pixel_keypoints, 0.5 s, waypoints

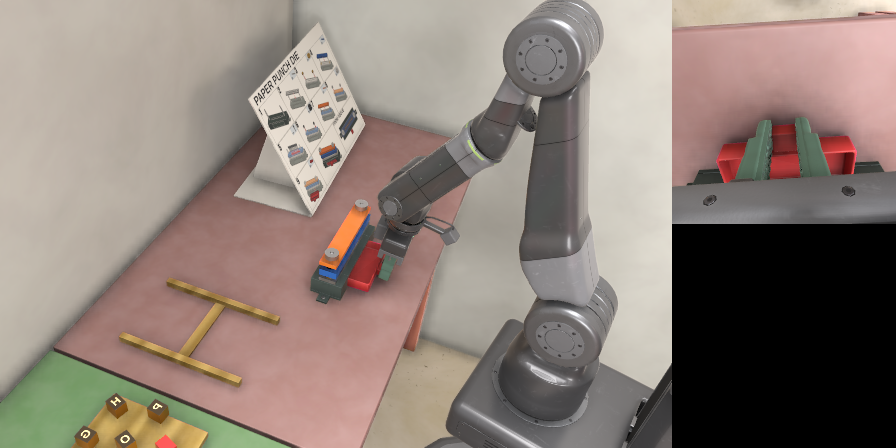R 100 88 1275, -20 72 67, -33 59 -73, 20. Base. Camera 908, 7 -76 -65

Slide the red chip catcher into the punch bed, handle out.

R559498501544559495542568507 B500500500
